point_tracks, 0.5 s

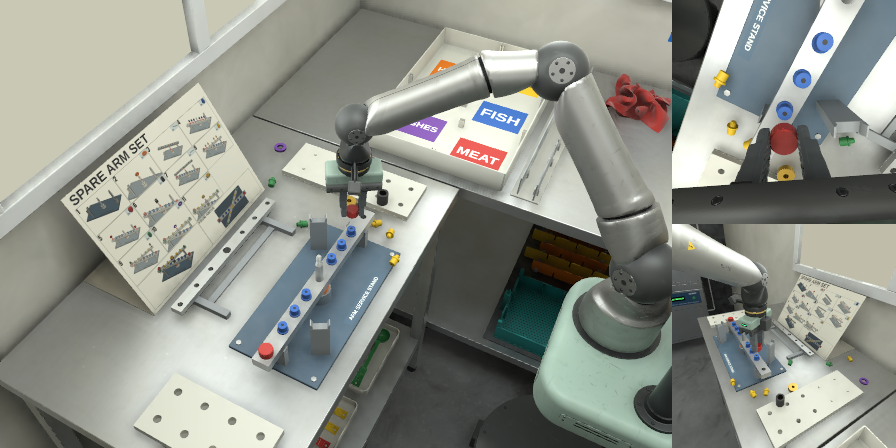R 34 -30 1347, -1 68 73, -100 5 -6, 25. Camera 1089, 0 -68 -73
0: (352.9, 165.5, 1.259)
1: (362.1, 207.9, 1.348)
2: (340.6, 209.0, 1.346)

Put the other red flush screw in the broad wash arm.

0: (364.8, 161.6, 1.309)
1: (367.1, 202.5, 1.398)
2: (358.1, 204.3, 1.394)
